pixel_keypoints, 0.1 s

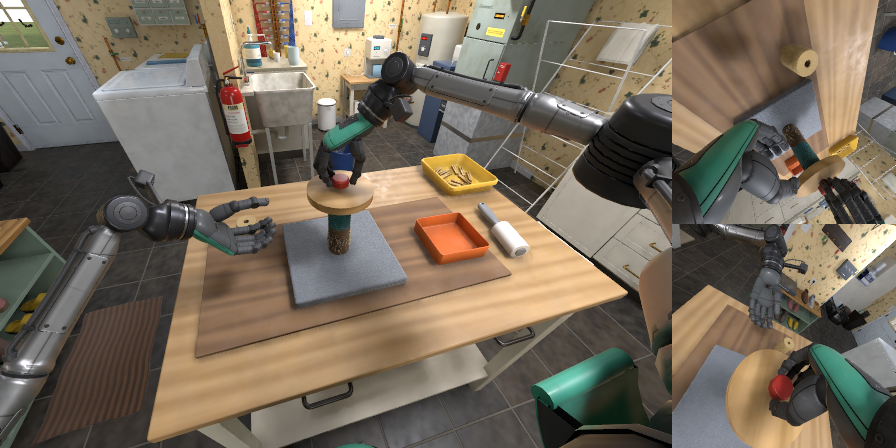R 11 -97 558, 1 75 66, -100 2 -2, 37, tips 15 21 125, 22 72 126, 4 74 126, -12 66 122, -27 68 109. L -144 -21 519, 86 -35 36, 5 -66 -75, 42, tips 15 -18 124, 21 -75 125, 4 -76 126, -12 -76 122, -27 -78 109. Base. Head -19 40. Camera 556, 1 -74 -67

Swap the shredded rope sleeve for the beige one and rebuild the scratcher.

R504350497518437479489428517t500494499i499507499m500504499r500513500l500511500 L366516500426469505431497496t500500500i500501500m500500500r500500500l500499500 B500500500 E500500
